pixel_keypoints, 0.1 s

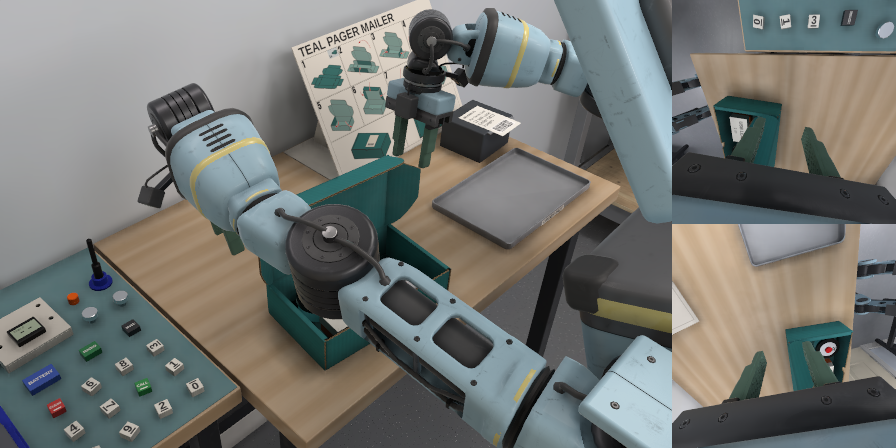R 132 -122 1190, -9 87 48, 69 40 -60, 50. L -162 17 1014, 18 75 64, -52 -48 71, 50. Base. Camera 824, 1 -79 -62

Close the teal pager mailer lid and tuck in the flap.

R582295501557383501587404502 L367420500382499500401533500 B500500500
